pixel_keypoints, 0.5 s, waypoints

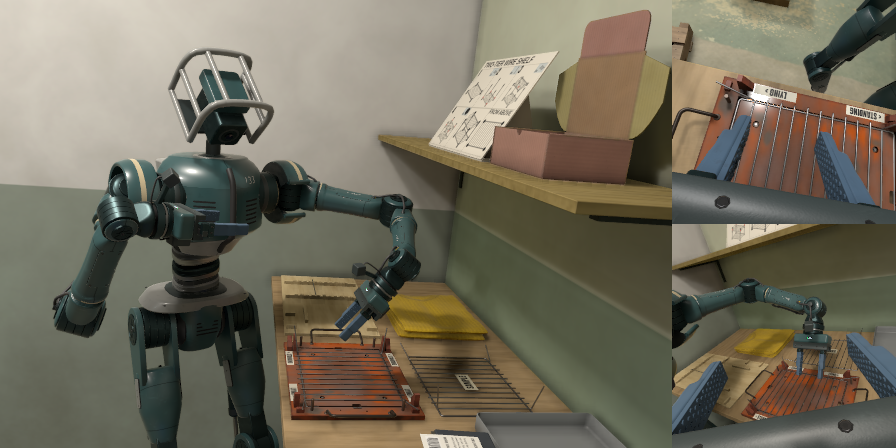R -213 -3 1101, 78 3 63, 61 22 -76, 110. L 17 247 1328, -69 73 6, -14 -22 97, 59. Base. Camera 691, 9 -97 -21

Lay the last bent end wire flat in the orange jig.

R332493500 L538591510500636509506655510 B500500500
